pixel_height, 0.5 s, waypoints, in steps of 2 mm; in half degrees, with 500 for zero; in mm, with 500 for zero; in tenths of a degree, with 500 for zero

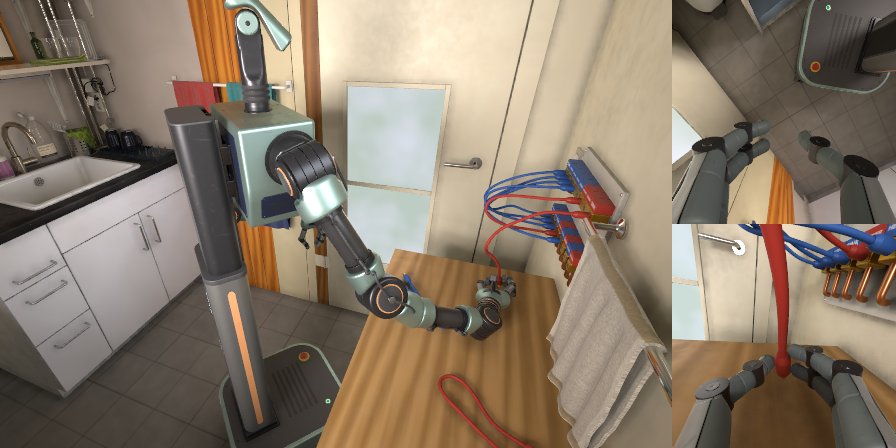R 500 700 822, 55 11 83, 83 -20 -52, 15, tips 0 -19 146, 12 13 147, -12 15 146. L -113 793 1184, 0 100 0, -83 0 -56, 29, tips 0 24 146, 12 -23 147, -12 -23 146. Base. Camera 1523, -1 51 86, 100 2 0

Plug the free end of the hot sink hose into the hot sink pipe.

R499280411500500500485t500524488i500482491m500482492 L311243365500500500499t500500500i500500500m500500500 B500500500
